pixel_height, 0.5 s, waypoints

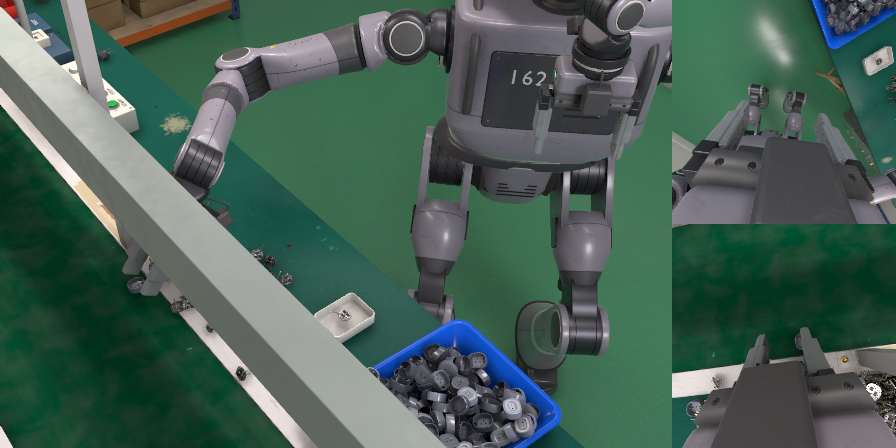R -302 932 874, -48 80 -37, -63 -2 77, 46. L 329 671 877, 0 100 0, -99 0 11, 94. Camera 979, 0 68 73, 100 0 0

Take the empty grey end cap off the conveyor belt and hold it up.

R140273046500484495500 L576143308
